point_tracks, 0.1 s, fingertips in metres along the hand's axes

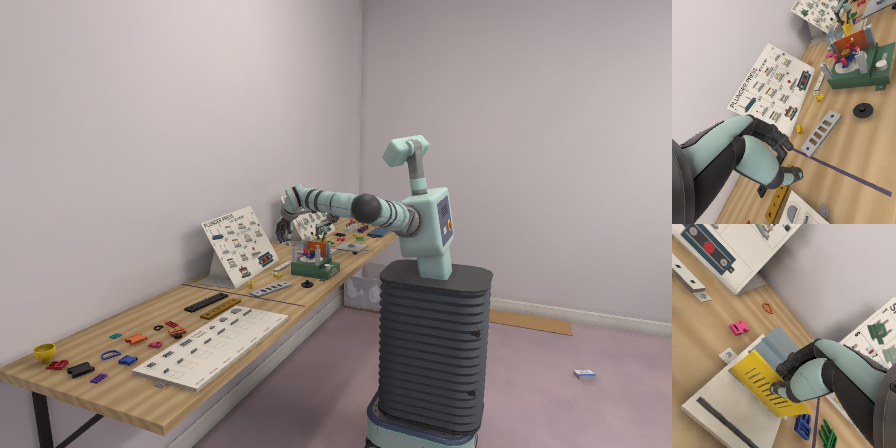R -74 81 2369, -1 97 22, -92 -9 37, 0, tips 13 34 105, 20 46 105, 5 46 105. L -186 61 1680, -1 97 23, 62 18 -76, 23, tips 12 -22 105, 20 -57 105, 6 -57 105. Base. Camera 687, 1 -97 -22
0: (320.6, 215.8, 2.342)
1: (322.4, 238.9, 2.365)
2: (318.8, 238.5, 2.373)
3 thumb: (0.013, 0.034, 0.105)
4 index: (0.020, 0.046, 0.105)
5 middle: (0.005, 0.046, 0.105)
10: (283.6, 207.5, 1.653)
11: (287.2, 241.1, 1.664)
12: (280.9, 238.6, 1.696)
13 thumb: (0.012, -0.022, 0.105)
14 index: (0.020, -0.057, 0.105)
15 middle: (0.006, -0.057, 0.105)
base: (0.000, 0.000, 0.000)

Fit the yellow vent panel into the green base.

0: (320.5, 209.6, 2.334)
1: (322.2, 232.8, 2.357)
2: (318.7, 232.4, 2.364)
3 thumb: (0.014, 0.046, 0.100)
4 index: (0.019, 0.041, 0.103)
5 middle: (0.005, 0.041, 0.103)
10: (283.5, 207.5, 1.653)
11: (287.2, 241.1, 1.663)
12: (280.9, 238.7, 1.696)
13 thumb: (0.012, -0.021, 0.105)
